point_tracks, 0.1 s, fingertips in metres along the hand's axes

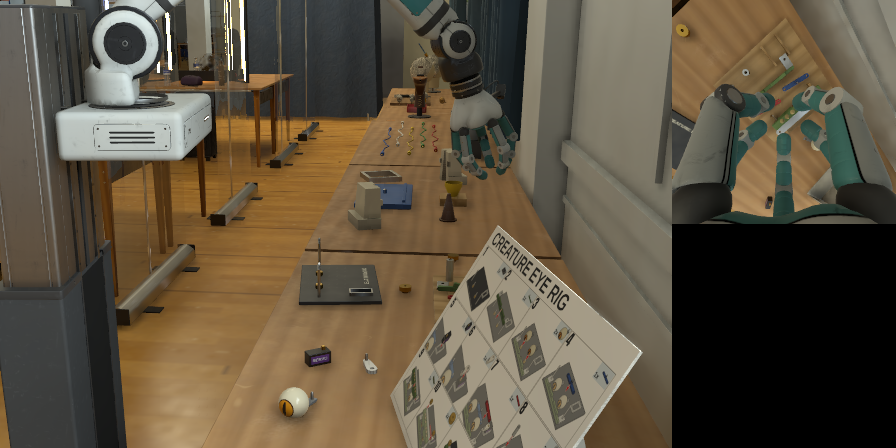R 299 -112 1456, 33 89 31, -14 37 -92, 41, tips 0 -29 146, 27 -9 147, 17 23 147, -17 23 147, -27 -9 147. Base. Camera 551, 0 -96 -26
0: (472.1, 107.0, 1.419)
1: (488.5, 160.5, 1.484)
2: (490.1, 169.9, 1.428)
3 thumb: (0.000, -0.029, 0.146)
4 index: (0.027, -0.009, 0.147)
5 middle: (0.017, 0.023, 0.147)
6 ring: (-0.017, 0.023, 0.147)
7 little: (-0.027, -0.009, 0.147)
base: (0.000, 0.000, 0.000)

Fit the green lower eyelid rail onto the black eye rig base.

0: (471.8, 118.2, 1.425)
1: (488.1, 171.0, 1.490)
2: (489.7, 180.8, 1.433)
